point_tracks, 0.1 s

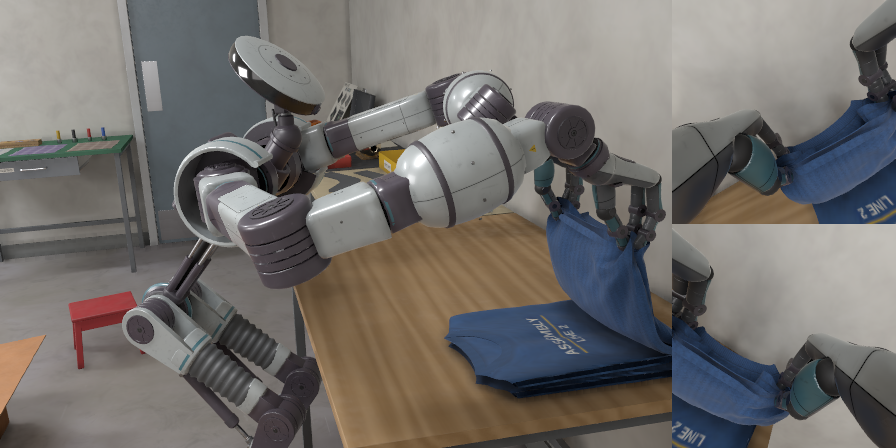R 493 21 1091, 24 92 32, 95 -29 12, 0, tips 22 45 153, 30 64 155, 8 62 155. L 447 -30 1287, 23 92 31, -95 28 -13, 0, tips 22 -46 153, 32 -67 155, 3 -60 154. Base. Camera 608, -5 -96 -28
0: (623.1, 167.9, 1.053)
1: (625.0, 237.6, 1.090)
2: (635.7, 234.1, 1.093)
3: (0.022, 0.045, 0.153)
4: (0.030, 0.064, 0.155)
5: (0.008, 0.062, 0.155)
10: (554.3, 149.6, 1.250)
11: (557.4, 209.3, 1.286)
12: (566.6, 206.5, 1.289)
13: (0.022, -0.046, 0.153)
14: (0.032, -0.067, 0.155)
15: (0.003, -0.060, 0.154)
base: (0.000, 0.000, 0.000)

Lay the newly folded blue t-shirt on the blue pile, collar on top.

0: (620.8, 170.7, 1.054)
1: (622.9, 240.1, 1.091)
2: (633.6, 236.5, 1.093)
3: (0.026, 0.083, 0.136)
4: (0.028, 0.041, 0.143)
5: (0.007, 0.048, 0.147)
10: (552.4, 151.8, 1.251)
11: (555.6, 211.4, 1.287)
12: (564.8, 208.6, 1.289)
13: (0.026, -0.082, 0.136)
14: (0.028, -0.041, 0.143)
15: (0.007, -0.049, 0.148)
